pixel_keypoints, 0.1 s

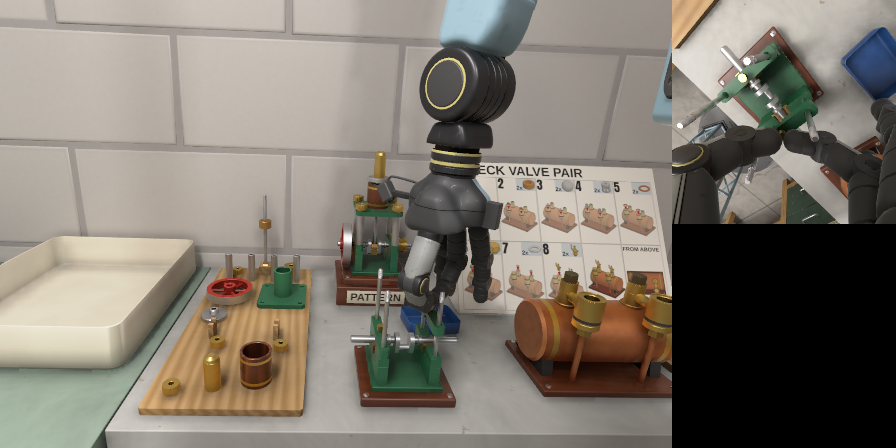R 131 106 549, -8 96 28, 65 -16 74, 1, tips 0 -15 158, 30 94 177, 0 10 161, -30 95 176. Base. Camera 376, 4 -96 -29

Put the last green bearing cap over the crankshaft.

R606513512590640515595634509t500510493i500500500m500485491r500500500 B500500500
